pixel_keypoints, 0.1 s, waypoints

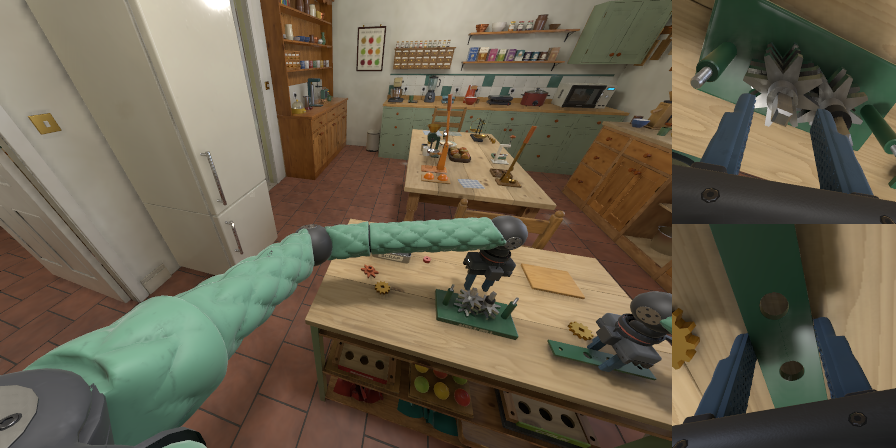R 721 363 623, 1 81 58, -28 56 -78, 44. L 431 191 700, 1 81 59, 100 5 -9, 42. Base. Camera 1499, -1 -81 -58

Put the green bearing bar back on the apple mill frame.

R798654471758676469770706480 L655535486651580486630578487 B500501500
